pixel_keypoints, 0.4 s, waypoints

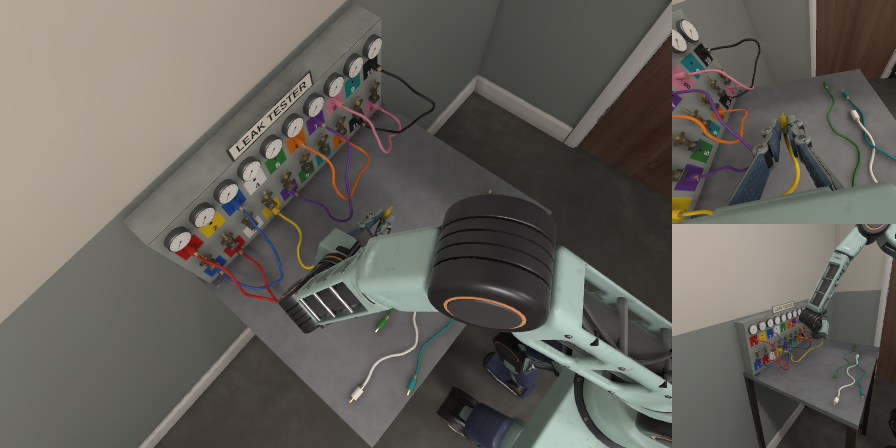R 93 -8 843, 49 -47 74, 84 46 -27, 13. Base. Camera 938, -10 -36 -93

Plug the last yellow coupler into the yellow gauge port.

R500565432504504447514505454 B500500500
